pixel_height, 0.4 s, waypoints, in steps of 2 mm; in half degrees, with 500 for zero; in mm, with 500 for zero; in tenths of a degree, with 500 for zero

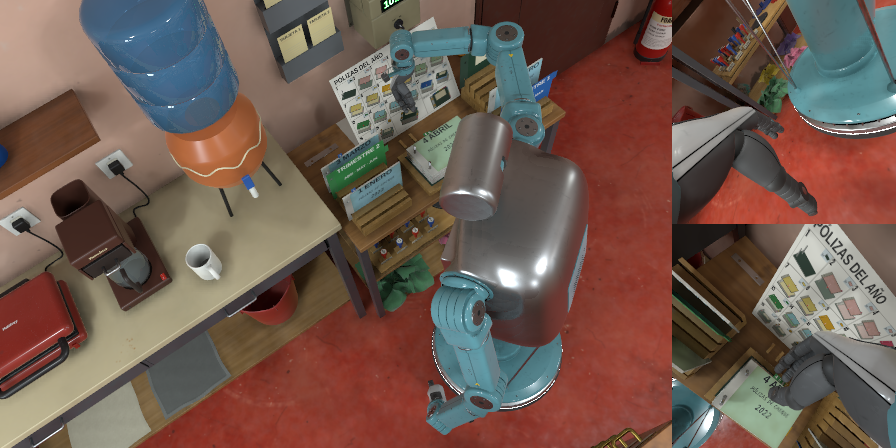R -4 1371 1143, 34 78 -53, -43 63 65, 21, tips 14 30 124, 22 67 127, 4 64 128. L 13 1921 349, 2 99 -14, 18 -14 -97, 96, tips 15 12 123, 21 -106 124, 4 -106 125. Base. Camera 2327, -15 87 48, 99 17 0

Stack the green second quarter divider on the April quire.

R364118501542501527500t500500500i500500500m500500500 L439404203500500500500t500500500 B500500500
